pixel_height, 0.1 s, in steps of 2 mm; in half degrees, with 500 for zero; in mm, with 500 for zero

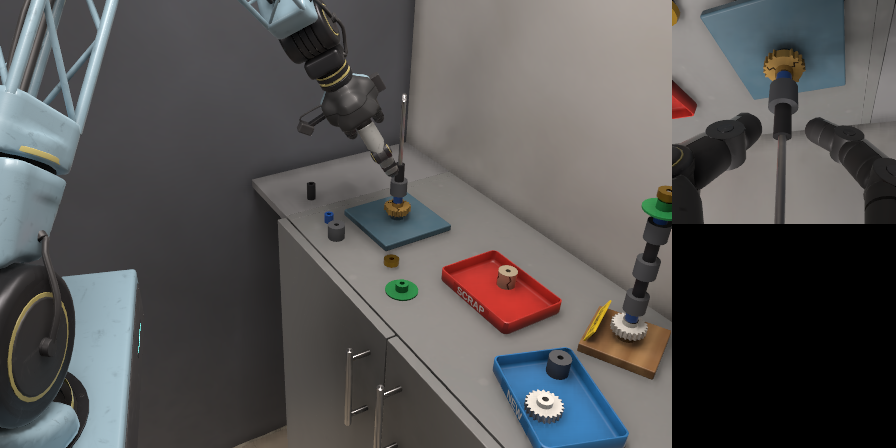R 92 568 1142, 49 87 10, -20 0 98, 35, tips 0 -30 176, 30 125 157, 0 28 178, -30 125 157. Camera 1514, 0 53 85, 100 -1 0

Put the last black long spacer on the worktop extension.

R394164465500500500491t500505500i500500500m500495500r500500500
